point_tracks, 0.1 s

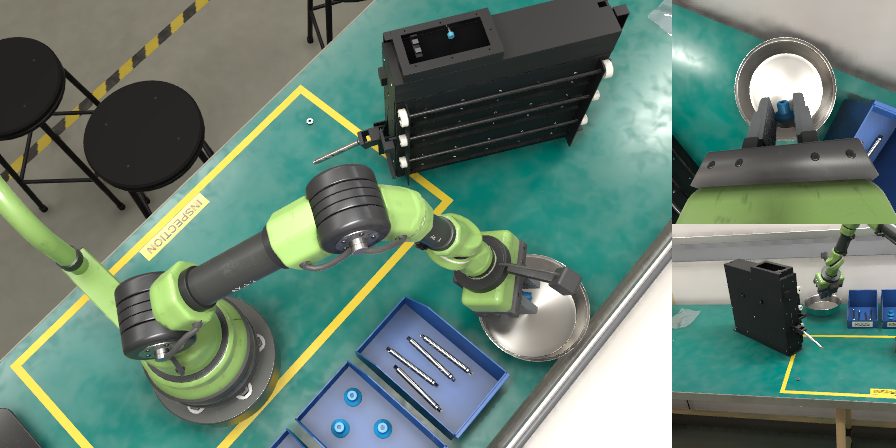R 240 92 896, 61 41 68, -21 91 -36, 24. Camera 974, -9 -37 -93
0: (476.6, 259.7, 0.815)
1: (522.2, 278.0, 0.904)
2: (518.4, 310.0, 0.888)

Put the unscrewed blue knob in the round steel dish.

0: (498.0, 269.0, 0.823)
1: (541.5, 287.5, 0.911)
2: (538.4, 315.0, 0.898)
